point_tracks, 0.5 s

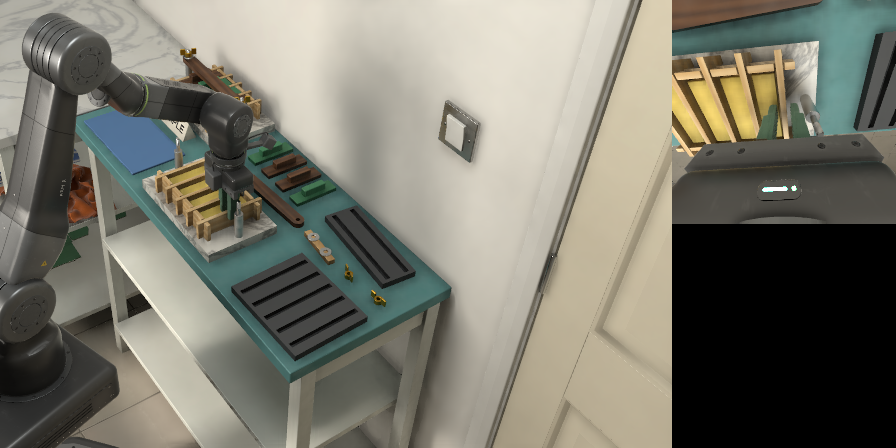R -217 -30 1769, -7 75 66, 60 56 -57, 18. Base. Camera 1234, 7 -74 -66
0: (227.6, 161.5, 1.689)
1: (223.2, 203.2, 1.779)
2: (233.1, 213.6, 1.758)
base: (0.000, 0.000, 0.000)

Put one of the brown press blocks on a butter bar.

0: (232.1, 134.2, 1.660)
1: (227.4, 178.0, 1.750)
2: (237.5, 188.1, 1.729)
